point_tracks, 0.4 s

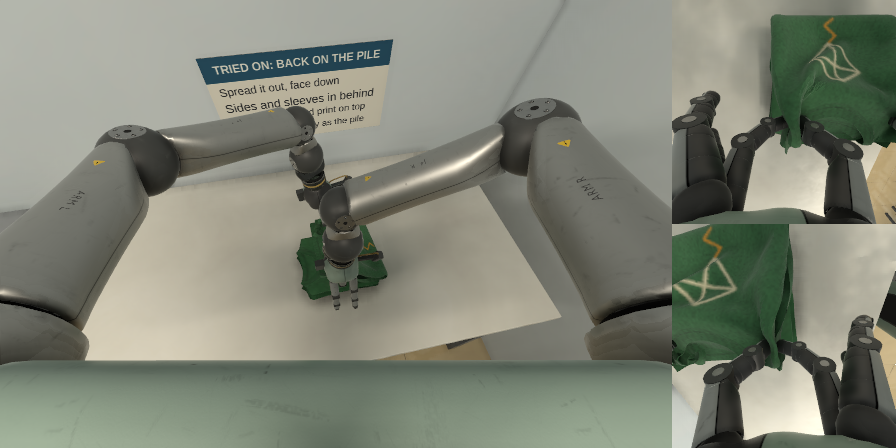R 8 131 714, -2 43 90, 21 89 -41, 1, tips 0 -22 144, 23 83 143, 0 -3 144, -23 78 145. L -30 -20 804, 16 57 80, 20 78 -60, 2, tips 0 20 144, 23 -78 145, 0 1 144, -23 -87 141. Base. Head 0 57. Camera 845, 0 -54 -84
0: (339.6, 259.1, 0.606)
1: (337.2, 269.3, 0.719)
2: (338.9, 277.1, 0.710)
3: (0.000, -0.022, 0.144)
4: (0.023, 0.083, 0.143)
5: (0.000, -0.003, 0.144)
6: (-0.023, 0.078, 0.145)
10: (316.1, 188.7, 0.708)
11: (325.4, 219.1, 0.798)
12: (324.1, 213.5, 0.811)
13: (0.000, 0.020, 0.144)
14: (0.023, -0.078, 0.145)
15: (0.000, 0.001, 0.144)
16: (-0.023, -0.087, 0.141)
base: (0.000, 0.000, 0.000)
head: (-0.001, 1.000)

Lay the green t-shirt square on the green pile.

0: (331.7, 264.6, 0.620)
1: (330.5, 273.9, 0.733)
2: (332.1, 281.2, 0.725)
3: (0.000, 0.005, 0.131)
4: (0.023, 0.088, 0.140)
5: (0.000, -0.035, 0.117)
10: (309.6, 194.7, 0.724)
11: (319.4, 223.6, 0.814)
12: (318.3, 218.4, 0.826)
13: (0.000, -0.006, 0.131)
14: (0.023, -0.079, 0.145)
15: (0.000, 0.035, 0.117)
16: (-0.023, -0.089, 0.141)
